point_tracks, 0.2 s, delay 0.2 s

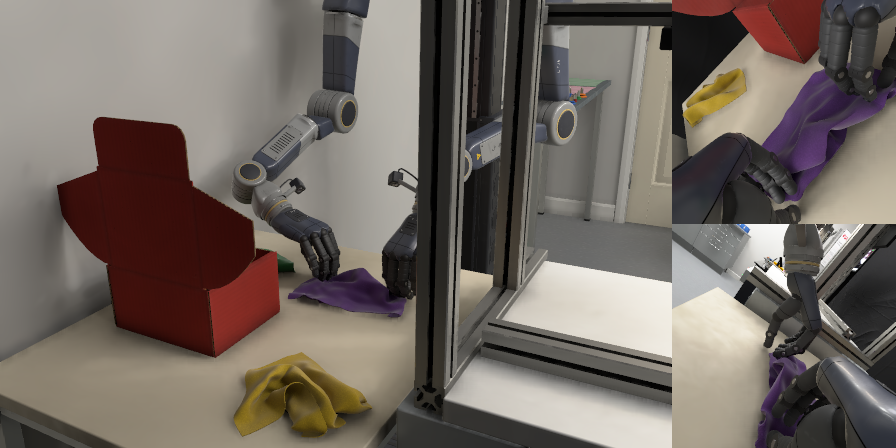R -20 92 1304, 30 95 12, 72 -15 -67, 12, tips 15 34 124, 21 60 125, 4 61 125, -13 61 122, -28 63 109. L 122 115 1238, 6 93 37, 71 -30 64, 8, tips 15 -35 124, 22 -59 126, 4 -59 125, -13 -59 122, -28 -61 109. Base. Camera 549, -3 -94 -34
0: (305.6, 211.7, 1.291)
1: (318.6, 271.7, 1.315)
2: (330.4, 270.1, 1.294)
3: (0.015, 0.034, 0.124)
4: (0.021, 0.060, 0.125)
5: (0.004, 0.061, 0.125)
6: (-0.013, 0.061, 0.122)
7: (-0.028, 0.063, 0.109)
10: (400.3, 225.3, 1.194)
11: (406.6, 283.4, 1.247)
12: (396.6, 288.9, 1.229)
13: (0.015, -0.035, 0.124)
14: (0.022, -0.059, 0.126)
15: (0.004, -0.059, 0.125)
16: (-0.013, -0.059, 0.122)
17: (-0.028, -0.061, 0.109)
base: (0.000, 0.000, 0.000)

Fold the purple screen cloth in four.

0: (305.7, 212.7, 1.292)
1: (317.6, 272.7, 1.319)
2: (331.7, 270.8, 1.293)
3: (0.015, 0.027, 0.125)
4: (0.021, 0.061, 0.125)
6: (-0.013, 0.060, 0.122)
7: (-0.028, 0.062, 0.109)
10: (412.7, 227.6, 1.192)
11: (419.0, 285.3, 1.246)
12: (408.8, 291.2, 1.227)
14: (0.021, -0.059, 0.125)
15: (0.004, -0.059, 0.126)
17: (-0.028, -0.062, 0.109)
